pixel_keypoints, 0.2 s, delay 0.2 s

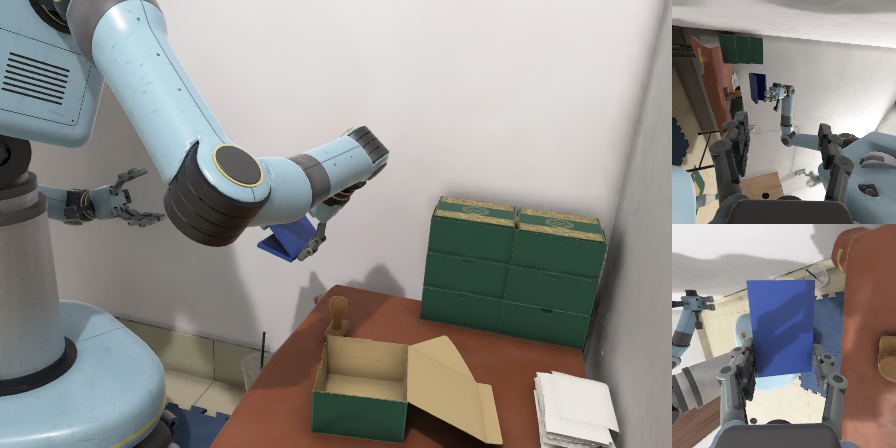R -87 25 1058, -55 58 61, 69 72 -6, 67. L -383 -59 1241, 88 -9 -47, -22 -95 -22, 84. Camera 547, 6 -94 -35

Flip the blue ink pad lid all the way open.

R529462466487529467523560460 L274466500
